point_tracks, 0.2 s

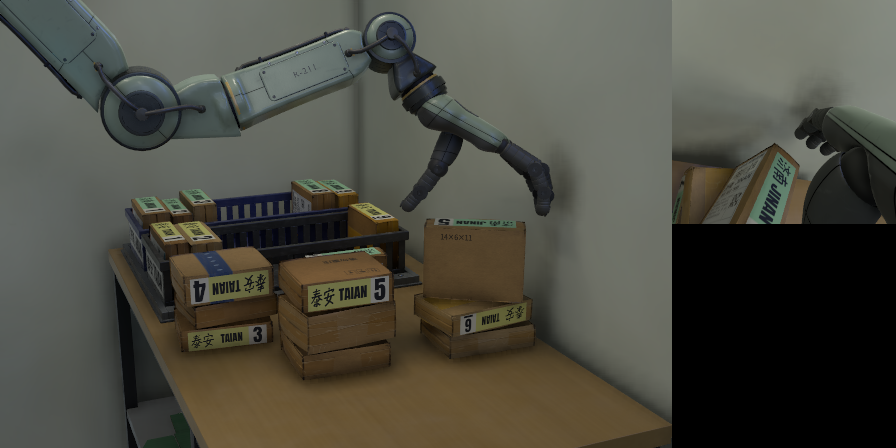R 192 -17 1258, -1 99 11, 99 2 -17, 115, tips 19 -35 134, 27 147 134, 5 147 135, -16 148 130. Base. Camera 521, -1 -96 -27
0: (475.6, 123.7, 1.245)
1: (424.9, 209.6, 1.269)
2: (523.3, 211.7, 1.247)
3: (0.019, -0.035, 0.134)
4: (0.027, 0.147, 0.134)
5: (0.005, 0.147, 0.135)
6: (-0.016, 0.148, 0.130)
base: (0.000, 0.000, 0.000)

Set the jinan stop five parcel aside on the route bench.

0: (475.4, 125.2, 1.246)
1: (424.5, 211.0, 1.270)
2: (523.0, 213.2, 1.247)
3: (0.020, -0.036, 0.135)
4: (0.027, 0.146, 0.134)
6: (-0.017, 0.148, 0.131)
